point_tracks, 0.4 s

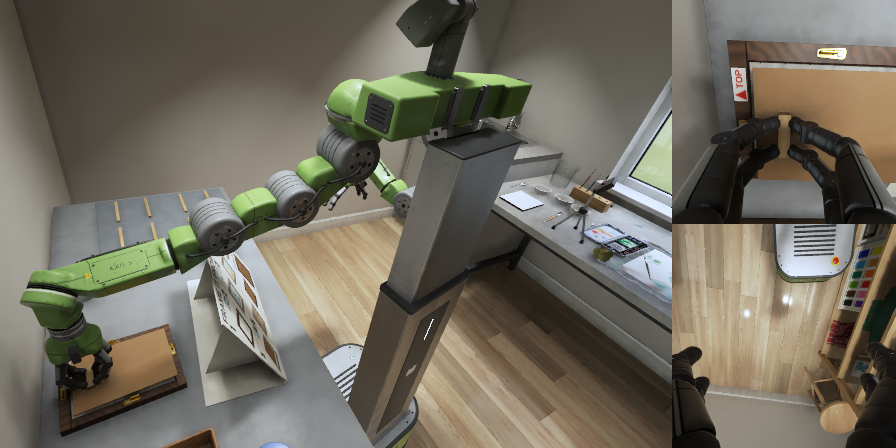R 37 -88 1514, -14 82 55, -76 27 -59, 126, tips 18 -92 134, 18 92 134, -18 92 134, -18 -93 134. L -538 330 813, -11 82 56, 84 -22 49, 7, tips 19 12 146, 18 -12 146, -18 -12 146, -18 12 146. Base. Camera 845, 15 -82 -55
0: (349.1, 175.2, 1.448)
1: (357.2, 197.4, 1.558)
2: (330.4, 205.8, 1.471)
3: (0.018, -0.092, 0.134)
4: (0.018, 0.092, 0.134)
5: (-0.018, 0.092, 0.134)
6: (-0.018, -0.093, 0.134)
10: (72.7, 338.3, 0.746)
11: (95.6, 371.5, 0.820)
12: (80.9, 376.8, 0.806)
13: (0.019, 0.012, 0.146)
14: (0.018, -0.012, 0.146)
15: (-0.018, -0.012, 0.146)
16: (-0.018, 0.012, 0.146)
base: (0.000, 0.000, 0.000)

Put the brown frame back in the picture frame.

6: (-0.018, -0.092, 0.134)
10: (70.2, 340.1, 0.753)
11: (91.0, 374.2, 0.823)
12: (80.3, 378.1, 0.813)
13: (0.019, -0.012, 0.132)
14: (0.018, 0.022, 0.125)
15: (-0.018, 0.022, 0.125)
16: (-0.018, -0.022, 0.125)
